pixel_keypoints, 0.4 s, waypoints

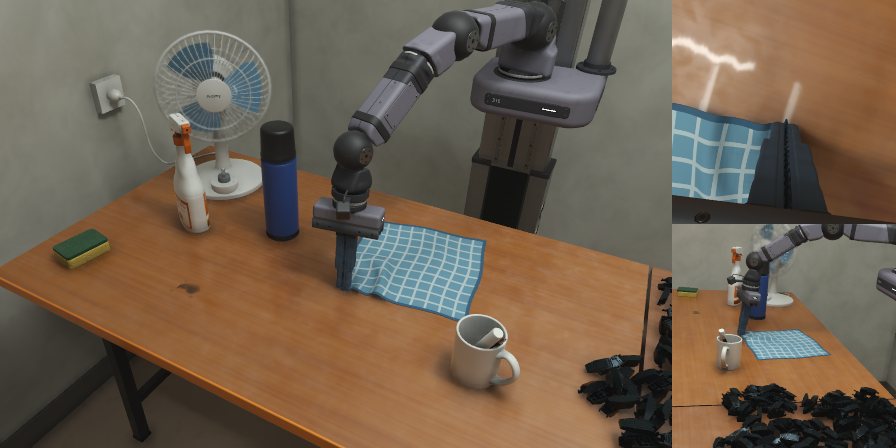R 16 114 1074, -5 89 45, -95 -19 26, 2. Camera 707, 1 -83 -56

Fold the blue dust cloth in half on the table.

R517484479519568479506564481
